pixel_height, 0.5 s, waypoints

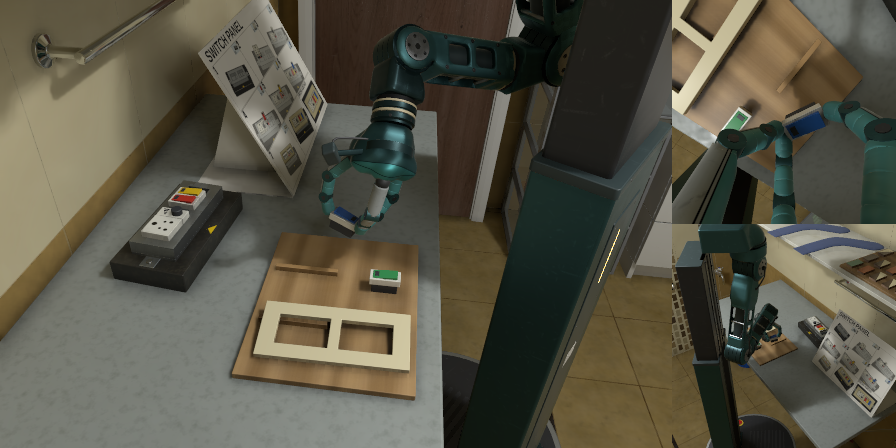R 48 476 662, -23 97 -4, -5 3 100, 30, tips 0 -9 153, 45 26 153, -8 4 153. Base. Camera 572, 1 59 81, 100 -2 0

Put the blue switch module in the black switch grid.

R327208102521441530486t500504498i482490498m506497497
